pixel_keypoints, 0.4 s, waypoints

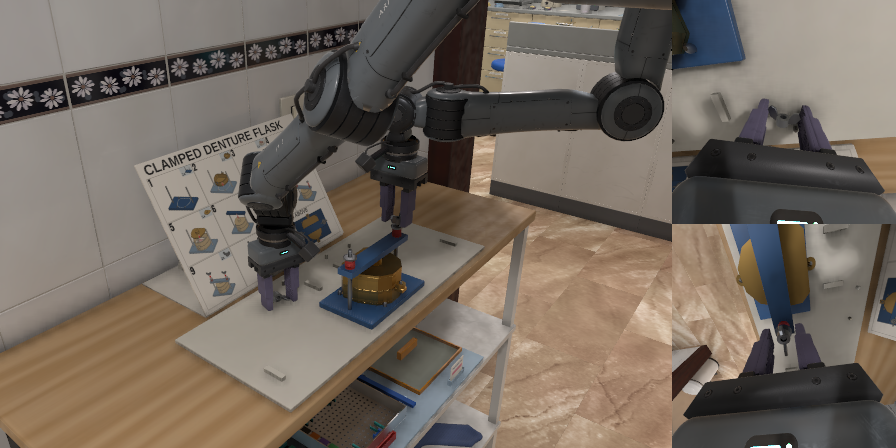R 116 -14 1128, 1 90 44, -79 -27 55, 32. L -106 138 1113, 0 90 44, -81 26 -52, 43. Base. Camera 633, -1 -90 -44

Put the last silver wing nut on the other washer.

R567372496577465503550459491 L449499465438590477458570481 B500500500
